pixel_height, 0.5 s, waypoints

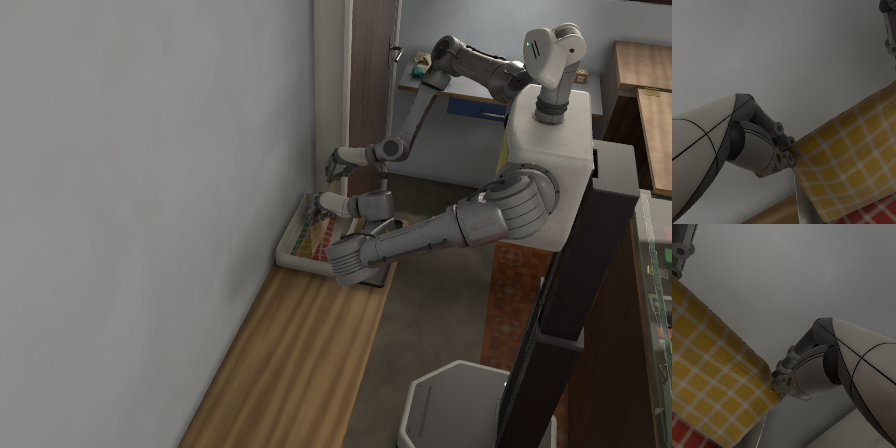R -3 1181 1578, -48 86 14, -87 -49 4, 0, tips 17 43 135, 23 54 136, 8 53 136, -12 52 132. L -46 1183 1379, -46 86 21, 83 50 -25, 0, tips 17 -44 135, 29 -52 135, 8 -53 136, -11 -51 132. Base. Camera 1371, 1 66 75, 100 -1 0

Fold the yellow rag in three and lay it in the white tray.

R331177188500500499500t504529487i498483492m498491495 L316217186500500499500t503473488i492514494m498509495r500500500 B500500500
